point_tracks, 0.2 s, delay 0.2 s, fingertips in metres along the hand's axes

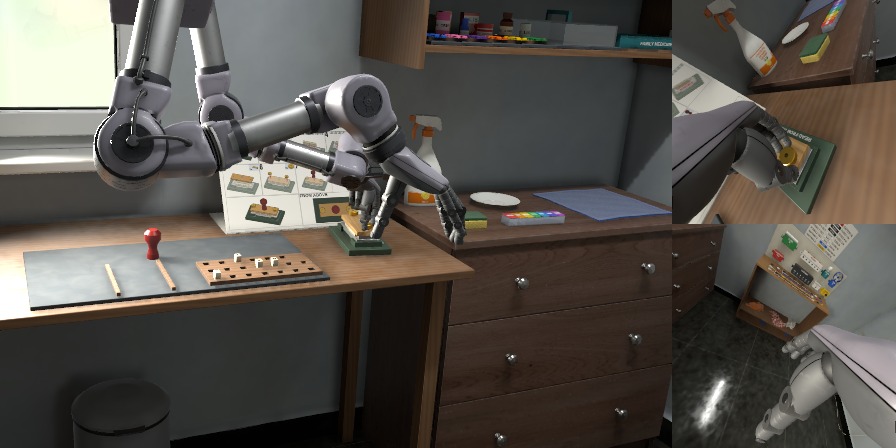R 120 12 1162, -6 96 29, 99 1 16, 96, tips 15 -12 123, 26 105 124, 5 106 125, -16 106 122, -40 102 103. L 77 -3 1882, -5 96 28, -32 25 -92, 27, tips 15 -26 124, 22 -68 125, 5 -68 125, -11 -40 66, -27 -38 59. Base. Camera 1413, 6 -96 -29
0: (421.2, 153.2, 1.127)
1: (376.8, 230.4, 1.153)
2: (451.0, 231.1, 1.171)
3 thumb: (0.015, -0.012, 0.123)
4 index: (0.026, 0.105, 0.124)
5 middle: (0.005, 0.106, 0.125)
6 ring: (-0.016, 0.106, 0.122)
7 little: (-0.040, 0.102, 0.103)
10: (369.6, 174.1, 1.848)
11: (363.6, 224.2, 1.860)
12: (369.0, 219.5, 1.903)
13 thumb: (0.015, -0.026, 0.124)
14 index: (0.022, -0.068, 0.125)
15 middle: (0.005, -0.068, 0.125)
16 ring: (-0.011, -0.040, 0.066)
17 little: (-0.027, -0.038, 0.059)
base: (0.000, 0.000, 0.000)

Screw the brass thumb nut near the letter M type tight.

0: (421.5, 153.1, 1.127)
1: (377.0, 230.3, 1.153)
2: (451.2, 231.0, 1.171)
10: (370.2, 174.2, 1.848)
11: (372.3, 224.4, 1.863)
12: (361.7, 219.2, 1.901)
13 thumb: (0.015, -0.025, 0.124)
14 index: (0.022, -0.067, 0.125)
16 ring: (-0.011, -0.040, 0.065)
